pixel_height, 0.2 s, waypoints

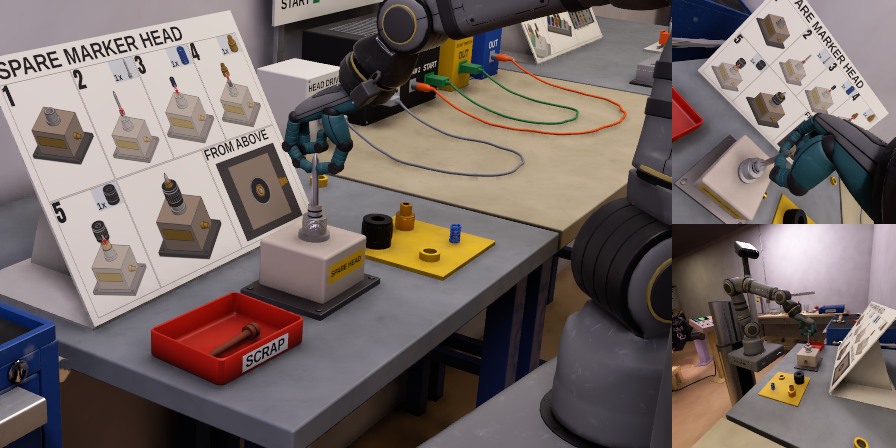R -4 396 1196, 0 100 1, -84 0 54, 0, tips 14 30 90, 15 47 92, 5 37 54. Base. Camera 536, 2 36 93, 100 -5 0

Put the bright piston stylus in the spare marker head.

R314175138500500500500t500503499i500496498m500500500 B500500500
